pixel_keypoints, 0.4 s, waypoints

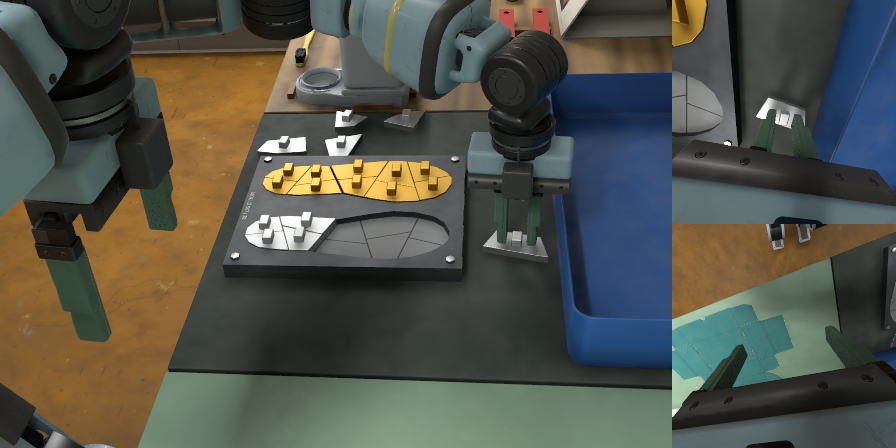R -146 29 646, 8 80 60, 23 -60 77, 110. L 212 9 1077, 8 80 60, 97 8 -24, 23. Base. Camera 695, -9 -80 -60

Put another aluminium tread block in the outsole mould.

R251339500 L683383501687513504670512499 B500500500
